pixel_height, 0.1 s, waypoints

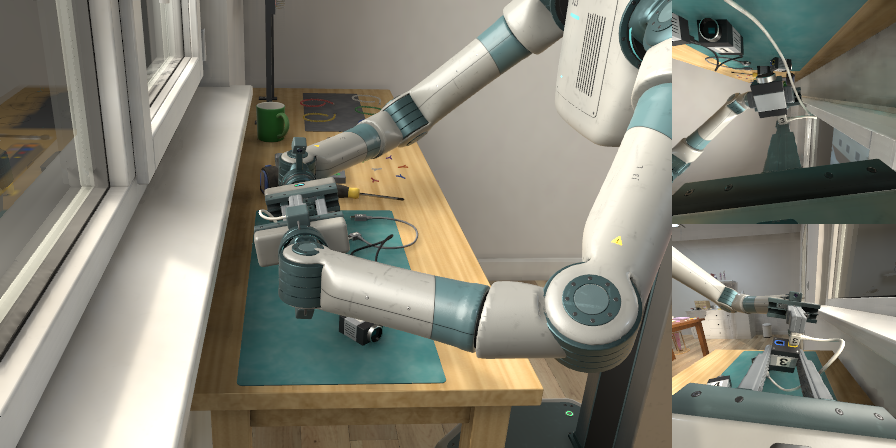R -29 505 1024, 13 9 -99, -98 17 -12, 44. L -51 446 1031, -10 5 99, -98 16 -11, 0. Base. Camera 611, 1 42 91, 100 -3 0

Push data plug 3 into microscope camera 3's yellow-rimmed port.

R308234113499500501490 L297210155498501500501 B501500500
